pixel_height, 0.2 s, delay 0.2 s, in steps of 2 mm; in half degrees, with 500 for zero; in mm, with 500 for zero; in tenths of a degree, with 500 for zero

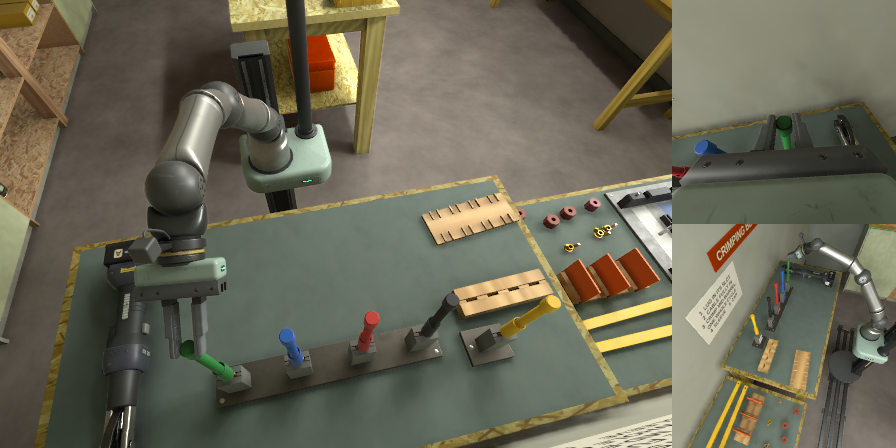R -203 511 112, 8 53 -84, -100 0 -9, 22. Base. Camera 1938, 1 85 53, 100 -1 0

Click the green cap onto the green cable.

R191349706500500500494
